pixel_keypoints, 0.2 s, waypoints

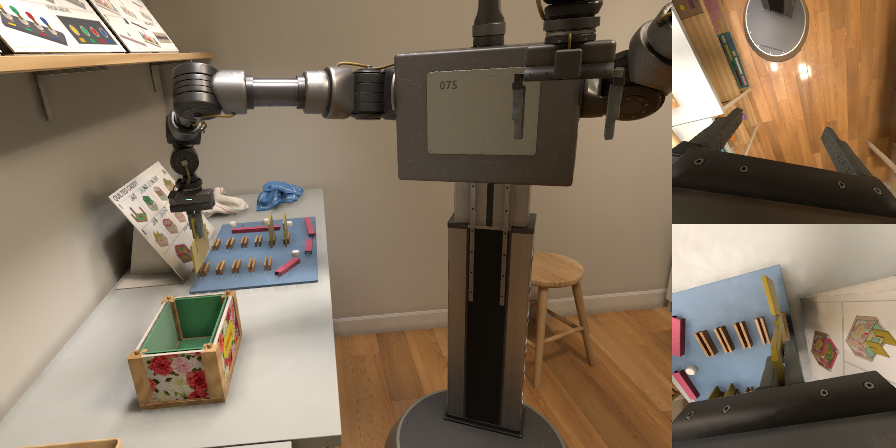R -382 27 1325, 7 94 34, -100 8 -3, 4. L 332 -137 703, 8 94 34, 91 8 -41, 110. Base. Camera 576, -8 -94 -34

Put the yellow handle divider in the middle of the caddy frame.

R352435480363498481357498481 L732230500775359500677360500 B500500500
